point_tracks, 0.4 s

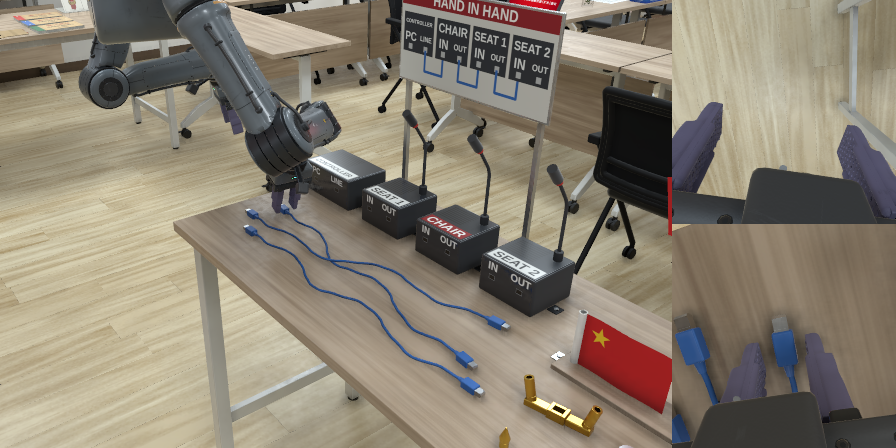R -123 -48 1631, -17 69 70, 86 -24 45, 34. L -287 -281 1902, 17 84 51, 36 43 -83, 94. Camera 740, 0 -89 -46
0: (290.1, 165.3, 1.547)
1: (273.5, 205.6, 1.619)
2: (293.8, 200.5, 1.643)
10: (221.4, 81.5, 1.841)
11: (237.1, 128.7, 1.855)
12: (227.6, 116.1, 1.950)

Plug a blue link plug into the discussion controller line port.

0: (289.8, 167.4, 1.550)
1: (279.9, 205.9, 1.629)
2: (287.4, 204.0, 1.638)
10: (221.5, 81.6, 1.841)
11: (237.2, 128.9, 1.855)
12: (227.7, 116.2, 1.949)
